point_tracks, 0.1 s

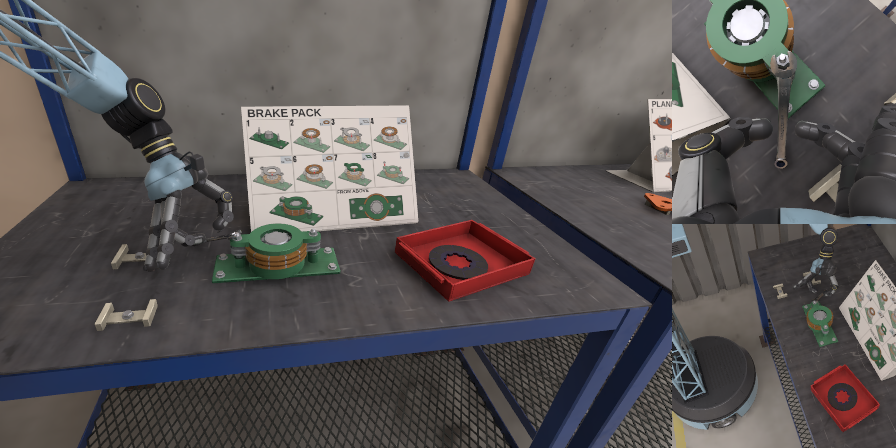R -257 23 750, 43 86 26, -55 48 -68, 26, tips 0 -26 158, 30 123 159, 0 24 160, -30 122 159. Base. Camera 447, 4 -87 -49
0: (178.4, 182.0, 0.718)
1: (218.8, 228.4, 0.766)
2: (201.2, 239.8, 0.734)
3: (0.000, -0.026, 0.158)
4: (0.030, 0.123, 0.159)
5: (0.000, 0.024, 0.160)
6: (-0.030, 0.122, 0.159)
base: (0.000, 0.000, 0.000)

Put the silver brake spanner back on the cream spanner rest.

0: (180.2, 184.3, 0.720)
1: (220.5, 230.4, 0.768)
2: (202.8, 241.9, 0.736)
4: (0.030, 0.125, 0.157)
5: (0.000, 0.024, 0.161)
6: (-0.030, 0.125, 0.157)
